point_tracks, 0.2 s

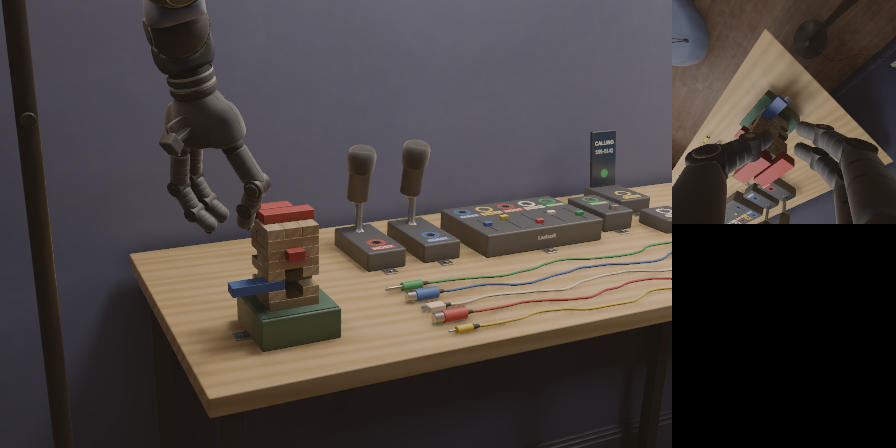R -146 -13 1129, 17 86 48, -88 -9 47, 28, tips 0 -26 176, 15 24 178, -15 24 178. Base. Camera 532, 0 -95 -31
0: (205.3, 132.7, 1.071)
1: (241.8, 214.9, 1.118)
2: (213.0, 212.0, 1.141)
3: (0.000, -0.026, 0.176)
4: (0.015, 0.024, 0.178)
5: (-0.015, 0.024, 0.178)
base: (0.000, 0.000, 0.000)

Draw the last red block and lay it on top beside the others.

0: (212.2, 136.7, 1.055)
1: (247.9, 218.6, 1.107)
2: (215.6, 217.4, 1.123)
4: (0.015, 0.024, 0.177)
5: (-0.015, 0.025, 0.177)
